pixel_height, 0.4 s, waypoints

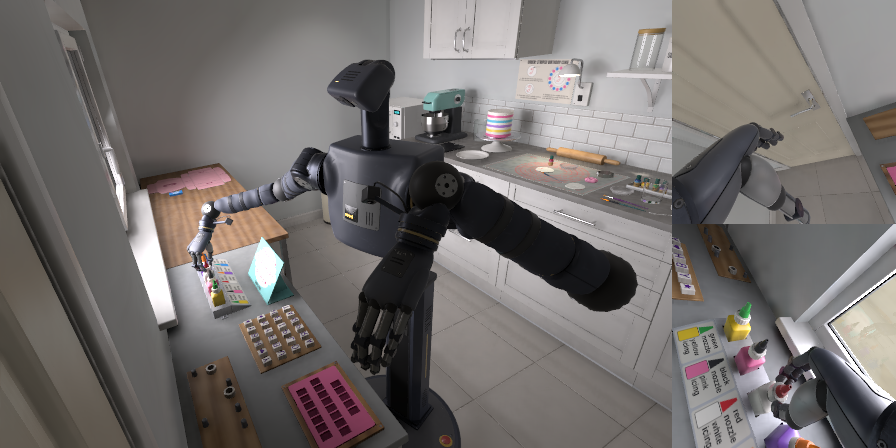R -564 754 1252, 1 100 0, -44 0 -90, 22, tips 14 27 124, 24 65 125, 6 63 125, -10 43 56, -22 42 51. L 44 386 424, 0 100 0, 67 0 74, 96, tips 15 12 123, 21 -106 124, 4 -106 125, -13 -107 122, -28 -104 102. Base. Camera 860, -3 44 90, 100 7 0

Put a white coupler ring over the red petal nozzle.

R206266104500580500485t502514496i499493498m500493498r500499500l500500500 L384331474 B500500500
